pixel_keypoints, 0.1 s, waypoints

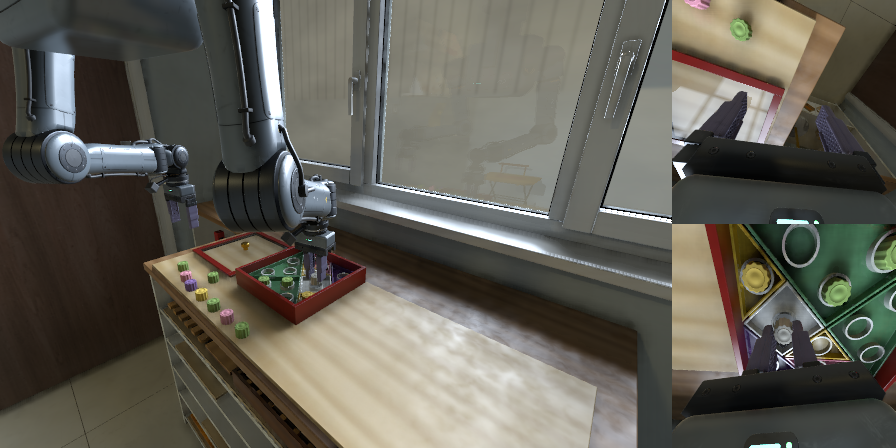R -54 133 803, 0 94 34, -87 -17 46, 24. L -497 -10 990, -1 94 35, -84 -19 51, 94. Base. Camera 1206, 1 -94 -35

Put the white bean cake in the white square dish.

R478519506488584502470576509 L342441500 B500500500
